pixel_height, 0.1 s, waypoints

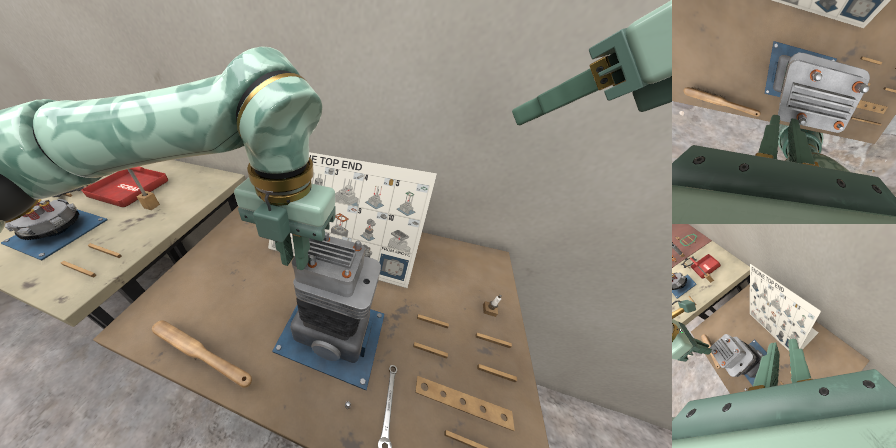R 232 94 312, -40 70 60, 82 -2 57, 15. L -61 281 244, -1 100 0, 94 1 -34, 14. Base. Head 0 41. Camera 567, 0 66 75, 100 0 0

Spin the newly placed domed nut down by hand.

R531110471500499500500 L292255286501500499501 B500500499 E498500
